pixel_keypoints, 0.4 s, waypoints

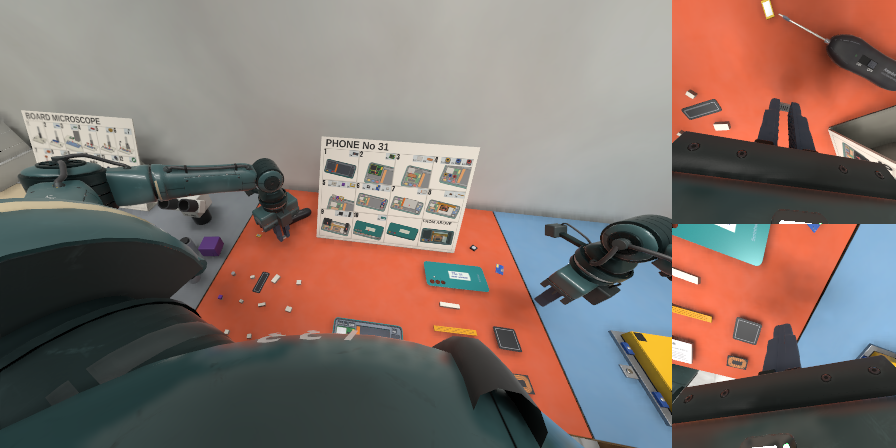R 447 161 485, 0 67 74, 91 -31 28, 0. L -155 32 663, 0 68 73, 71 -51 48, 12. Base. Head 28 47. Camera 559, 0 -68 -73

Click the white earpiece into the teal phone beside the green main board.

R752567500 L468527340477568355468572369 B500500500
